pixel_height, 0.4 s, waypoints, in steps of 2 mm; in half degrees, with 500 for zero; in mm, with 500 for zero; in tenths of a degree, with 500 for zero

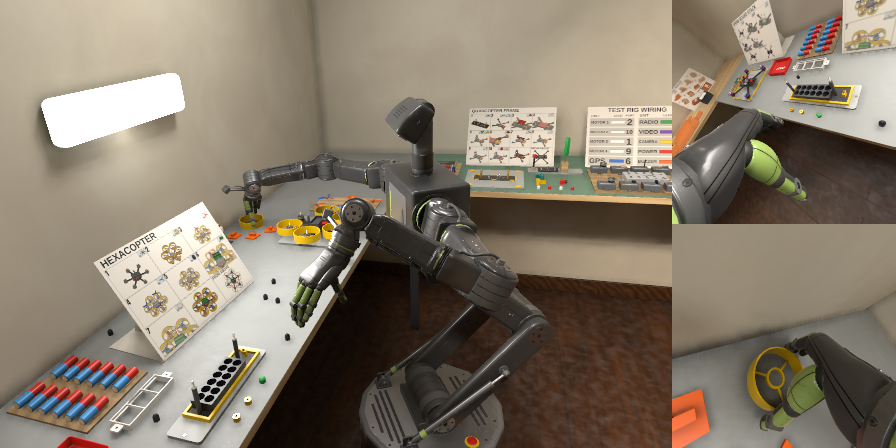R -409 742 1848, -2 100 0, -29 -1 96, 96, tips 15 -17 120, 21 107 124, 3 111 122, -13 112 119, -28 109 99. L -80 582 901, 0 100 1, 86 -1 52, 96, tips 15 12 123, 21 -106 124, 4 -106 125, -13 -107 122, -28 -104 102. Base. Camera 1590, -3 39 92, 100 8 0

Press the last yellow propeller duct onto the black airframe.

R250219421t501504503i500494502m501496503r500496502l500494504 L319306504 B500500500
